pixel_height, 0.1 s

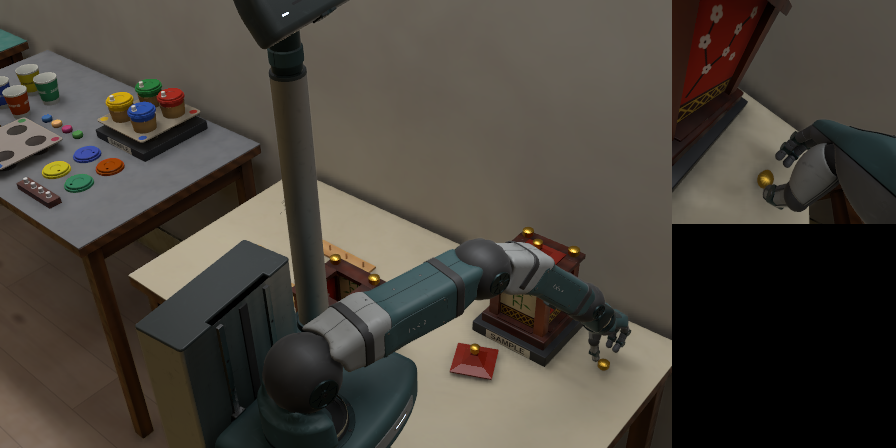R 481 1306 1296, -1 100 0, 82 1 58, 36, tips 15 21 124, 24 72 125, 6 72 125. Base. Camera 1361, -4 59 81, 100 7 0

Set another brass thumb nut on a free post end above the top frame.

R604351047501500499499t500500500i500500500m500501500 B500500500
